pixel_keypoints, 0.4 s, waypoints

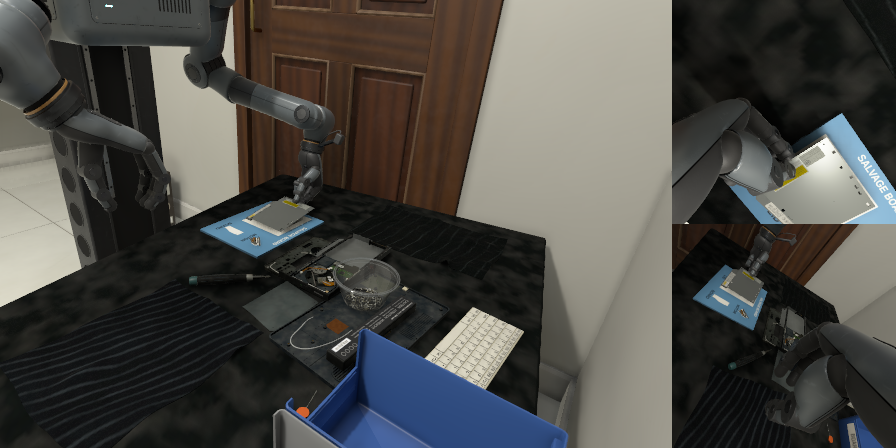R -298 -37 574, -6 90 44, 75 -25 62, 27, tips 17 25 124, 26 69 125, 6 69 125, -15 69 121. L -100 -62 1075, -49 79 -38, -25 -54 -80, 0, tips 16 -41 123, 24 -51 125, 6 -52 123, -14 -43 56. Base. Camera 960, 7 -90 -44

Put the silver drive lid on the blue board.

R276332500271465498310454502t500500500i500500500m500500500r500500500 L480411482459466502463470503t509463478i498523488m500516490r500500500 B500500500
